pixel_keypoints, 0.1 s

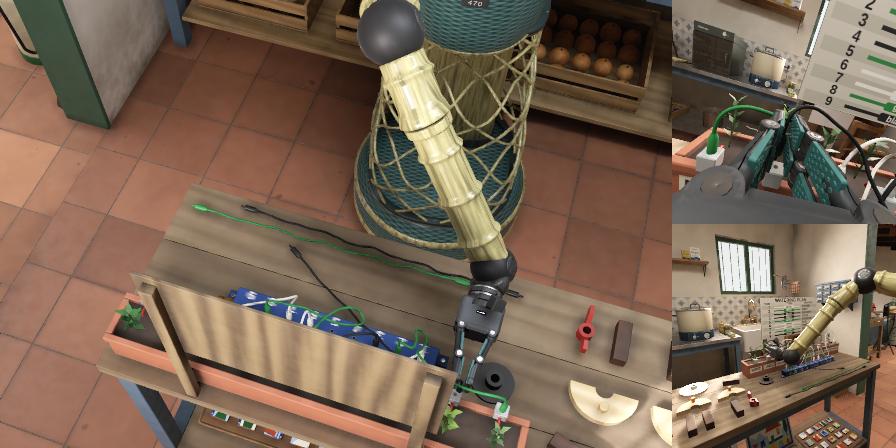R 224 271 1405, -32 83 -46, -95 -27 17, 11. Base. Camera 2308, 0 -52 -85

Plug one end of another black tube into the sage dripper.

R641638500631730501620725499 B500500500
